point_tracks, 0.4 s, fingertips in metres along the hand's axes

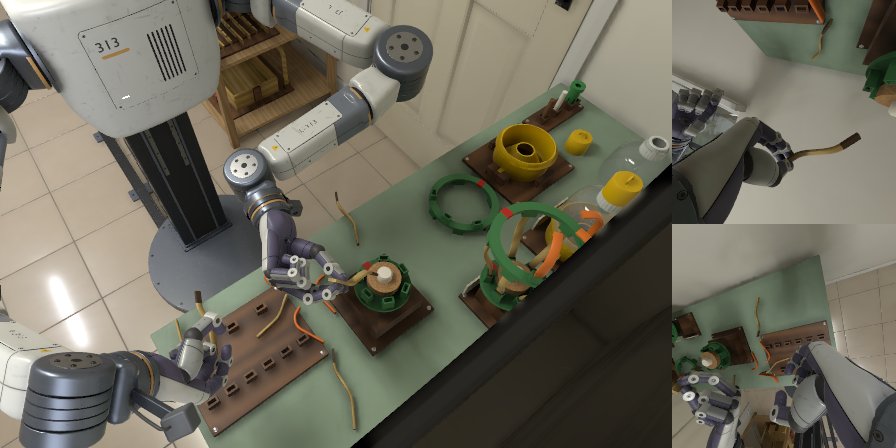R -147 147 618, 39 -53 76, 6 83 55, 14, tips 17 27 106, 18 67 108, 7 43 74, -10 40 66, -21 39 59. L 3 78 631, 84 25 -48, 32 -95 6, 0, tips 15 -41 123, 23 -54 125, 6 -53 125, -10 -43 56, -22 -42 51. Base. Camera 812, 0 -53 -85
0: (166.4, 406.2, 0.527)
1: (223.2, 323.2, 0.608)
2: (228.1, 341.0, 0.627)
3 thumb: (0.017, 0.027, 0.106)
4 index: (0.018, 0.067, 0.108)
5 middle: (0.007, 0.043, 0.074)
6 ring: (-0.010, 0.040, 0.066)
7 little: (-0.021, 0.039, 0.059)
10: (270.0, 255.3, 0.689)
11: (339.5, 273.2, 0.632)
12: (334.9, 287.0, 0.631)
13 thumb: (0.015, -0.041, 0.123)
14 index: (0.023, -0.054, 0.125)
15 middle: (0.006, -0.053, 0.125)
16 ring: (-0.010, -0.043, 0.056)
17 little: (-0.022, -0.042, 0.051)
base: (0.000, 0.000, 0.000)

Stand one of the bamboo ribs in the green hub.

0: (166.4, 406.2, 0.527)
1: (223.2, 323.1, 0.608)
2: (228.1, 341.0, 0.627)
3 thumb: (0.017, 0.026, 0.106)
4 index: (0.018, 0.068, 0.108)
7 little: (-0.020, 0.039, 0.058)
10: (281.7, 266.0, 0.669)
11: (362.7, 272.0, 0.637)
12: (359.8, 286.1, 0.631)
13 thumb: (0.023, -0.091, 0.085)
14 index: (0.016, -0.025, 0.108)
15 middle: (0.004, -0.025, 0.105)
16 ring: (-0.011, -0.043, 0.055)
17 little: (-0.021, -0.041, 0.051)
